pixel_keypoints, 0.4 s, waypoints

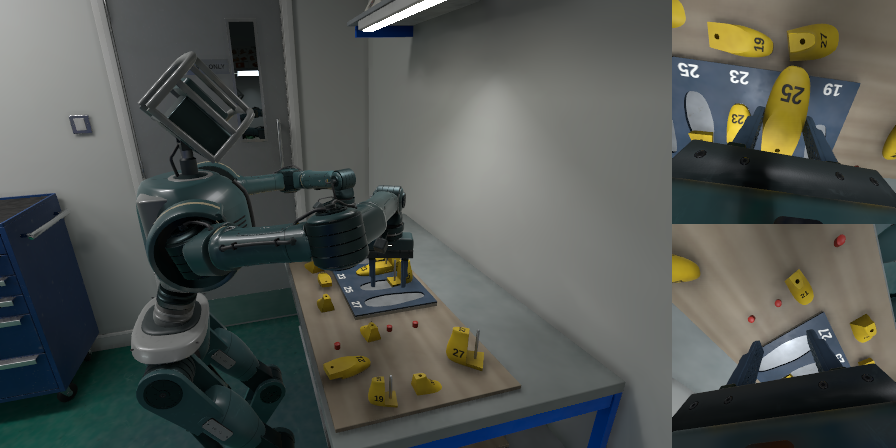R 127 139 903, 4 93 36, -99 0 11, 61. L 27 60 1199, 2 94 35, -14 -34 93, 52. Base. Camera 579, -4 -94 -35

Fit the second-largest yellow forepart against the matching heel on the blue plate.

R559532373575602397541612361 L537476395534529397540541401 B500500500
